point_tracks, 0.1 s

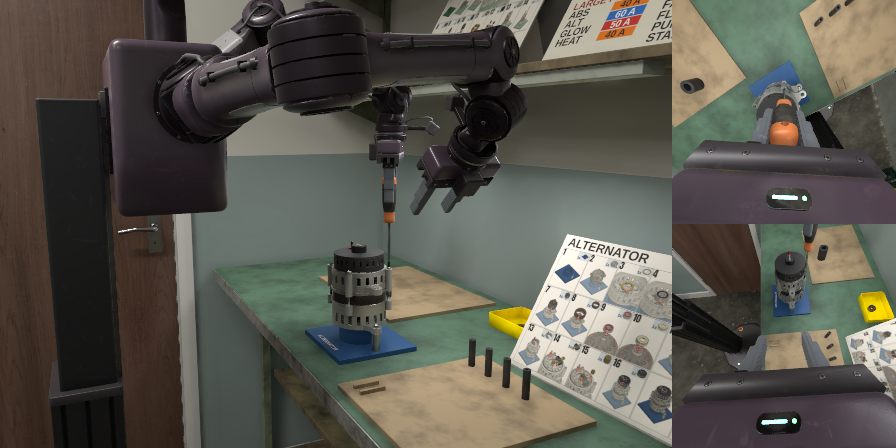R 158 -31 928, -28 59 76, 92 -7 40, 50. L 117 -61 1229, 0 99 17, -21 17 -96, 31. Base. Camera 494, 0 -99 -17
0: (465.1, 154.4, 0.837)
1: (413.2, 205.3, 0.914)
2: (449.4, 202.9, 0.942)
10: (390.1, 139.0, 1.208)
11: (387.8, 196.4, 1.204)
12: (390.5, 193.5, 1.253)
base: (0.000, 0.000, 0.000)

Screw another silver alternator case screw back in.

0: (465.4, 154.5, 0.838)
1: (413.5, 205.3, 0.915)
2: (449.7, 202.9, 0.943)
10: (390.0, 140.7, 1.209)
11: (383.2, 197.5, 1.214)
12: (394.7, 195.6, 1.246)
